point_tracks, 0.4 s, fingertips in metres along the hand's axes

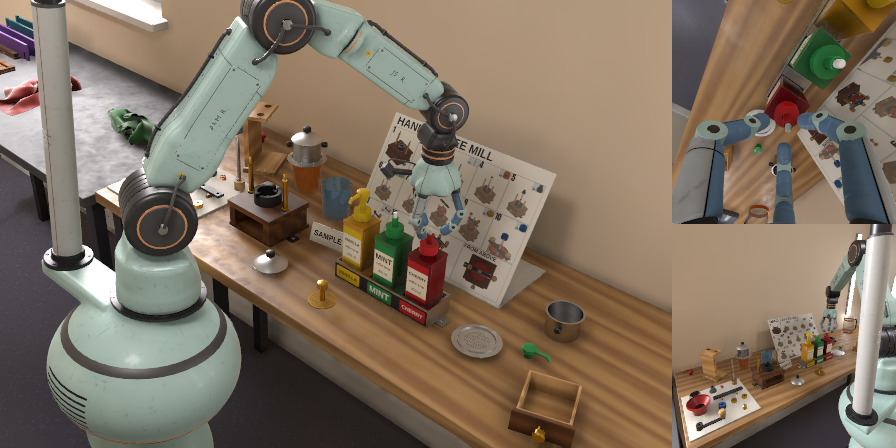R 182 6 1548, -2 84 54, 64 -40 66, 37, tips 0 -27 145, 23 13 145, -23 13 145. Base. Camera 1036, 3 -85 -53
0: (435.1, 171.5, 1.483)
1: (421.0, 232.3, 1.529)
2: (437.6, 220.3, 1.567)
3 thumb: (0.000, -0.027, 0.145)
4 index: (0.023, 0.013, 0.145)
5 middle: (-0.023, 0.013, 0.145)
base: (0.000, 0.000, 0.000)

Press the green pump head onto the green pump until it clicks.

0: (450.7, 178.0, 1.442)
1: (454.1, 240.8, 1.490)
2: (469.7, 220.9, 1.527)
3 thumb: (0.000, -0.029, 0.147)
4 index: (0.026, 0.014, 0.147)
5 middle: (-0.026, 0.015, 0.147)
